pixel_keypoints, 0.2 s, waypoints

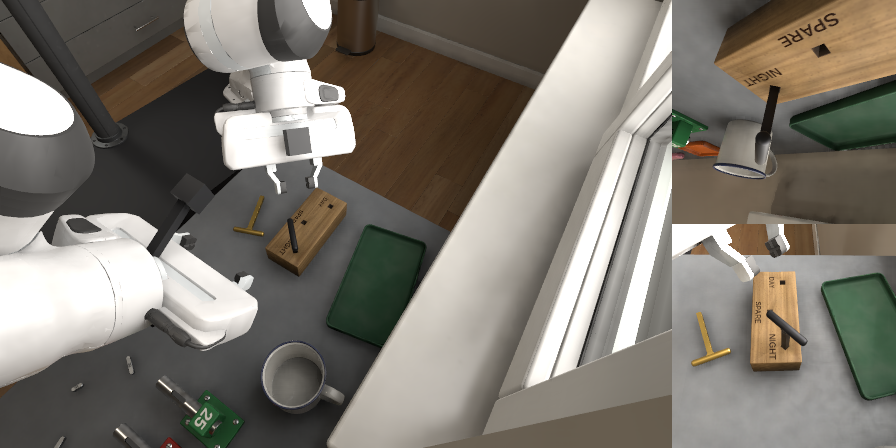R -149 45 455, 41 -11 91, 82 47 -31, 80. L -62 -64 590, 12 96 25, 93 -20 32, 36. Camera 619, 1 -54 -84

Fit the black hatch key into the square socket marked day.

R288596515349525511409587513 L447326503475441501440450506
